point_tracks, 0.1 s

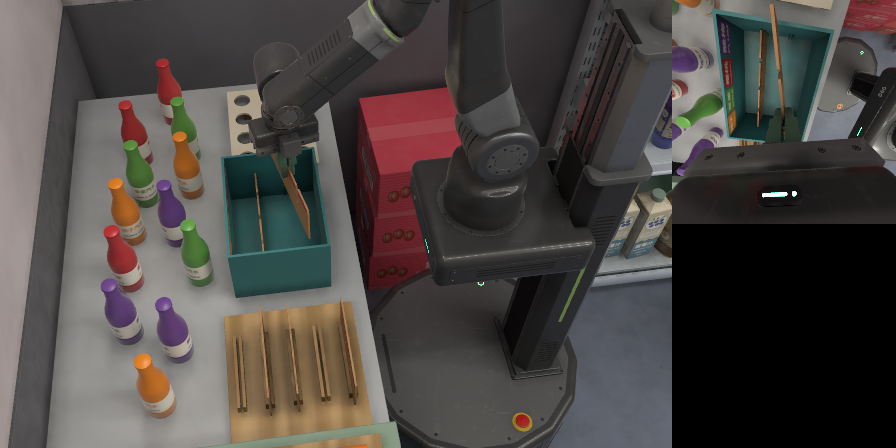R -88 -99 1375, 0 61 79, 93 -28 22, 2. Base. Camera 1238, 0 -61 -79
0: (282.0, 119.7, 1.279)
1: (279.9, 169.3, 1.372)
2: (291.8, 165.9, 1.377)
base: (0.000, 0.000, 0.000)

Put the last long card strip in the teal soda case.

0: (282.2, 124.4, 1.287)
1: (280.7, 173.3, 1.380)
2: (291.4, 170.2, 1.384)
